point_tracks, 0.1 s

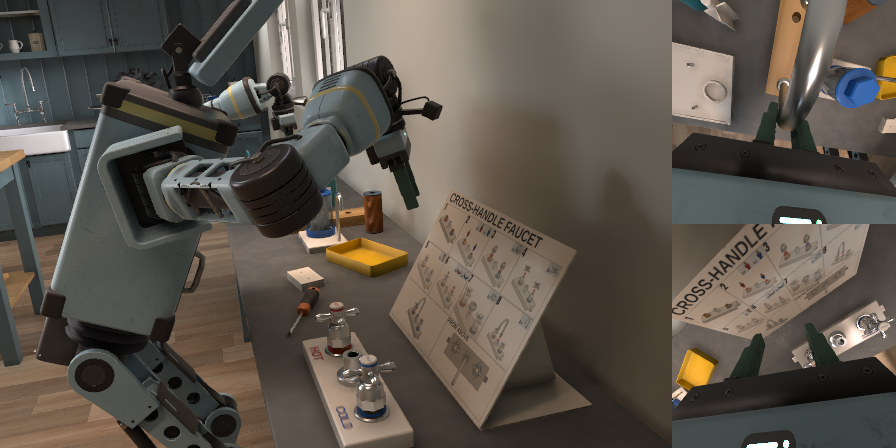R 132 -49 1035, 36 89 27, -15 34 -93, 56. L -137 -227 1867, 18 93 31, 22 27 -94, 19. Base. Camera 570, -7 -95 -29
0: (387.4, 130.7, 1.003)
1: (411.4, 188.7, 1.070)
2: (410.0, 201.8, 1.000)
10: (283.6, 112.7, 1.830)
11: (292.4, 151.5, 1.849)
12: (290.6, 149.6, 1.885)
base: (0.000, 0.000, 0.000)

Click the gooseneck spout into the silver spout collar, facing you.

0: (387.1, 130.7, 1.002)
1: (411.2, 188.7, 1.070)
2: (409.7, 201.8, 1.000)
10: (276.3, 96.1, 1.813)
11: (291.1, 133.2, 1.843)
12: (290.1, 132.4, 1.862)
